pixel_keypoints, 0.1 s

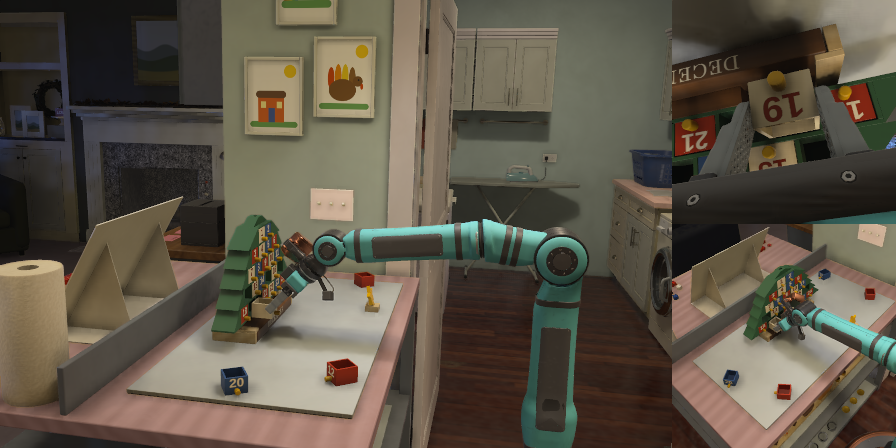R -162 212 1710, -68 68 28, -21 18 -96, 50. Base. Camera 638, 2 -98 -19

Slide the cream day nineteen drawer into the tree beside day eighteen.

R464573501437613499430624503 B500500500
